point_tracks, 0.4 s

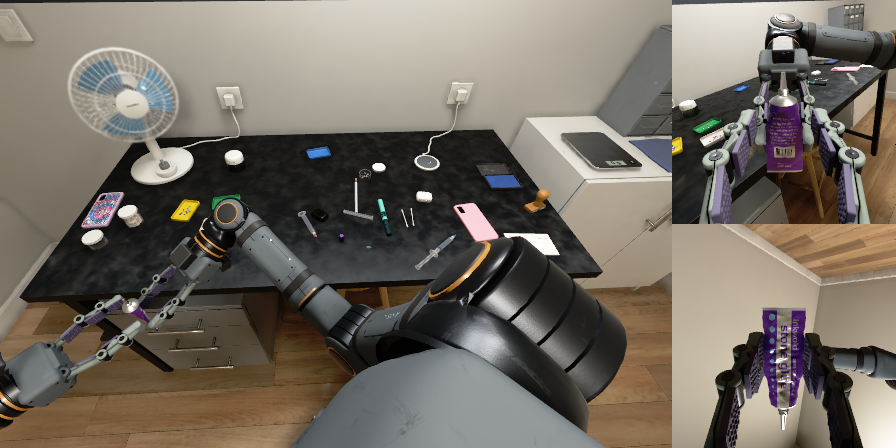R -344 160 553, -65 76 -9, 73 59 -34, 39. L -367 161 506, 67 -55 50, 74 59 -34, 52. Camera 1415, 0 -67 -74
0: (195.9, 259.0, 0.564)
1: (143.8, 297.5, 0.563)
2: (160.1, 319.0, 0.543)
10: (40.4, 373.1, 0.447)
11: (132.4, 331.8, 0.494)
12: (111.7, 302.6, 0.519)

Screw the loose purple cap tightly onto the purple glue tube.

0: (195.9, 259.0, 0.564)
1: (144.4, 298.3, 0.563)
2: (159.4, 318.1, 0.544)
10: (54.8, 363.2, 0.456)
11: (143.8, 323.7, 0.504)
12: (122.9, 295.3, 0.528)
